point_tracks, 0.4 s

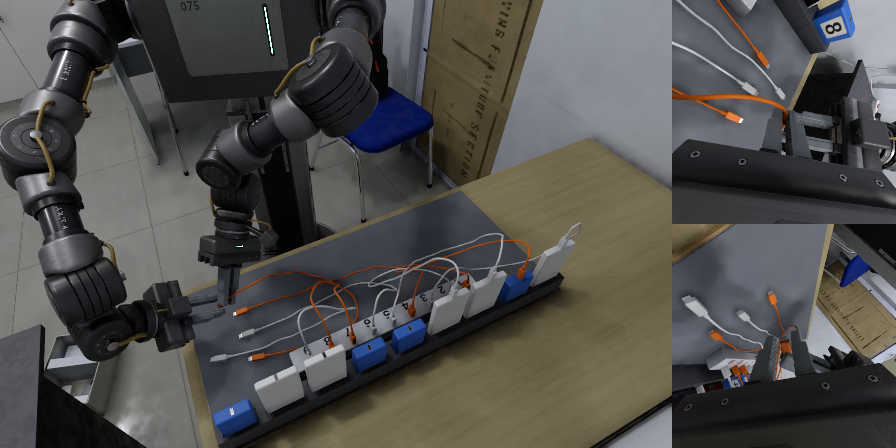R -234 159 790, 62 -1 79, -41 -86 31, 20. L -210 143 783, -12 99 12, -62 2 -78, 7. Base. Camera 1529, -5 -67 -74
0: (154.5, 317.2, 0.695)
1: (217.5, 314.7, 0.784)
2: (211.0, 295.8, 0.796)
10: (231.3, 235.8, 0.769)
11: (219.9, 298.3, 0.773)
12: (231.5, 296.1, 0.794)
base: (0.000, 0.000, 0.000)

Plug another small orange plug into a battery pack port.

0: (140.4, 316.7, 0.673)
1: (205.7, 316.7, 0.763)
2: (199.6, 297.3, 0.776)
10: (230.9, 234.6, 0.754)
11: (222.0, 298.2, 0.760)
12: (231.0, 296.5, 0.775)
